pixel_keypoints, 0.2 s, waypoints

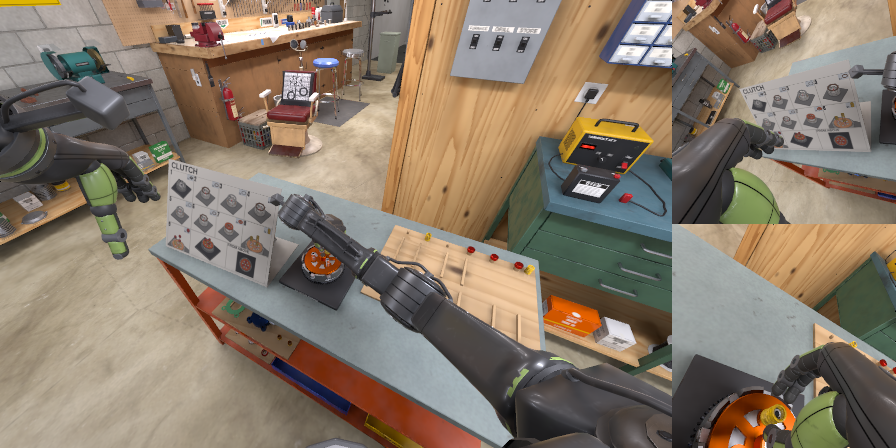R -28 59 753, 0 74 67, 66 -50 55, 28, tips 15 25 124, 24 68 125, 7 69 125, -10 40 65, -21 39 59. L -277 -8 350, 0 74 67, 22 65 -72, 96, tips 15 12 123, 21 -106 124, 4 -106 125, -13 -107 122, -28 -104 102. Base. Camera 657, 0 -74 -67

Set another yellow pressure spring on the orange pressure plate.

R495473489489527487503512494t500500500i500500500m500500500r500500501l500500501 L241364499284535500314455499 B500500500
